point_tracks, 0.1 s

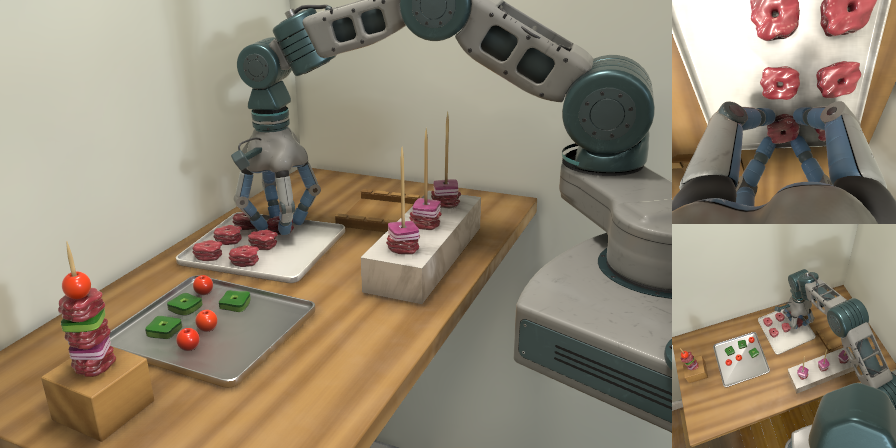R -95 -10 1232, 5 92 40, -32 -36 88, 37, tips 0 -29 158, 30 0 158, 0 27 158, -30 0 158. Base. Camera 507, -5 -91 -40
0: (272.6, 149.2, 1.185)
1: (283.1, 223.4, 1.207)
2: (274.5, 211.4, 1.257)
3: (0.000, -0.029, 0.158)
4: (0.030, 0.000, 0.158)
5: (0.000, 0.027, 0.158)
6: (-0.030, 0.000, 0.158)
base: (0.000, 0.000, 0.000)

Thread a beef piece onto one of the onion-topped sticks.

0: (272.6, 149.4, 1.185)
1: (281.9, 221.9, 1.214)
2: (275.7, 213.1, 1.250)
3: (0.000, -0.024, 0.156)
4: (0.022, 0.000, 0.155)
5: (0.000, 0.022, 0.155)
6: (-0.021, 0.000, 0.155)
base: (0.000, 0.000, -0.001)
